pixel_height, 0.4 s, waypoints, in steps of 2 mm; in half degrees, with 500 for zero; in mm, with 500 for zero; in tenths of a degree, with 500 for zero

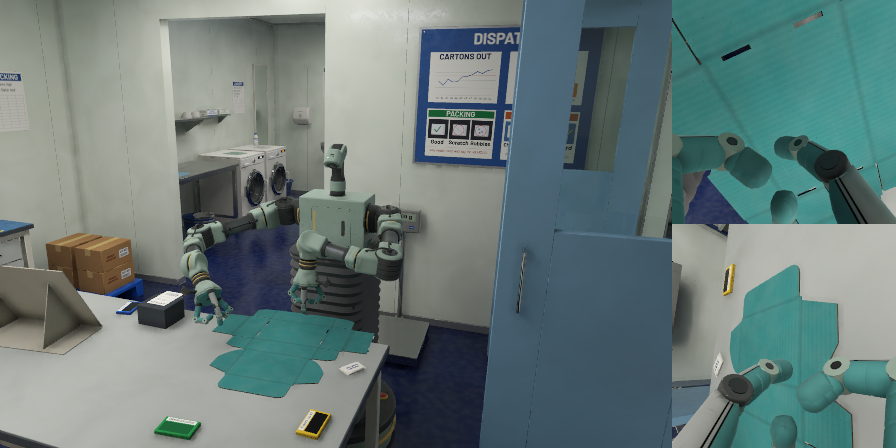R -359 715 1443, 49 56 -67, -27 83 49, 10, tips 0 0 147, 16 9 108, -17 9 108. L -100 742 1595, -7 99 -13, -13 -14 -98, 9, tips 0 0 146, 16 -9 108, -16 -9 108. Base. Camera 1619, 0 26 97, 100 -1 0

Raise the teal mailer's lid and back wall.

R208318459476476488501t500500500i499500501m501500501 L299301437516476493501t500500500i499500501m500500501 B500500500
